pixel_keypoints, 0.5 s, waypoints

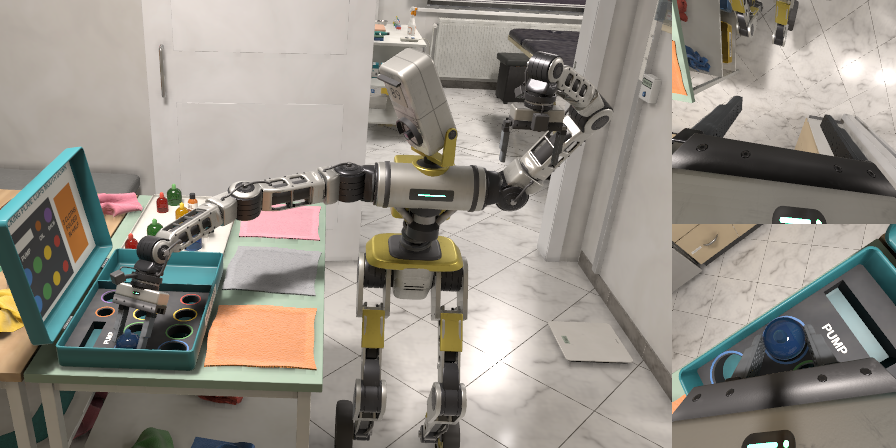R -461 261 1501, -23 97 -12, -94 -19 30, 55. L 446 -153 1555, -5 90 43, 100 5 1, 110. Base. Camera 955, 5 -90 -43

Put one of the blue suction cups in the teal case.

R309595500311680499277666502 L699325500 B500500500
